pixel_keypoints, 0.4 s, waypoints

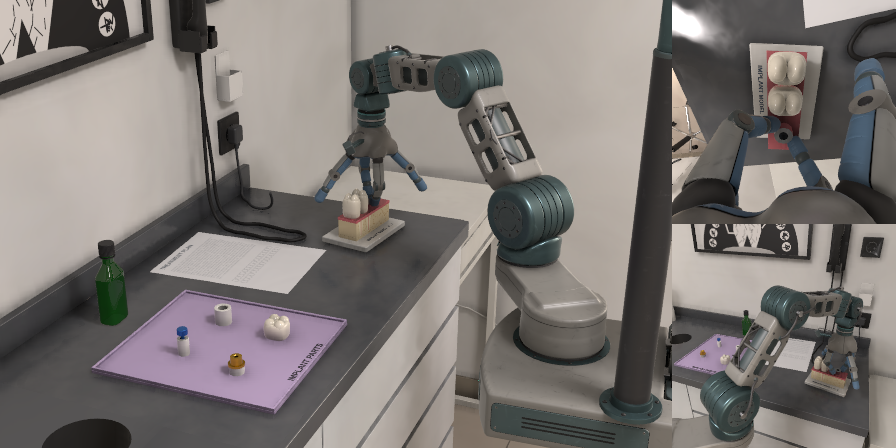R 76 -62 2073, 1 92 39, -25 -37 89, 21, tips 0 -20 158, 114 0 146, 0 20 158, -114 0 146. Camera 837, -1 -92 -39

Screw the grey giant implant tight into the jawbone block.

R534376500545457505524453495t500498500i501500499m500502500r498500499
